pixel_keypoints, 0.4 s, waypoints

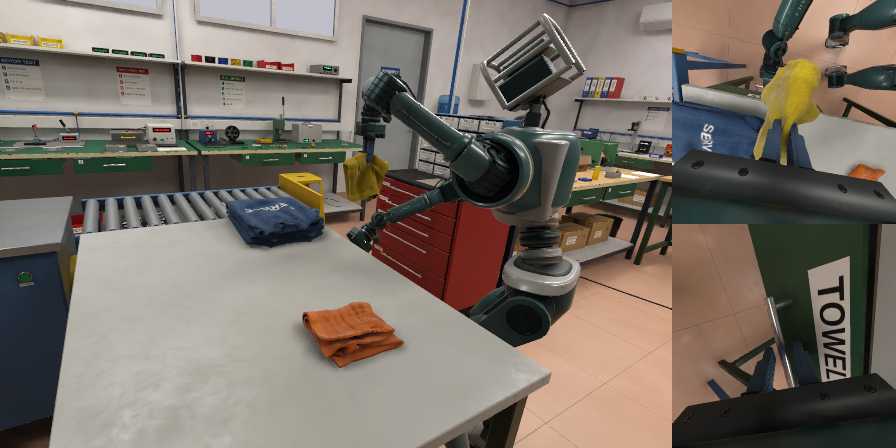R 25 135 1406, -69 70 -17, -51 -64 -58, 26. L 107 -222 1249, -6 94 33, 50 31 -81, 9. Base. Camera 1274, 6 -94 -33

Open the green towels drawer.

R527518499506553495505549505 L533347500532402503529400497 B500500500
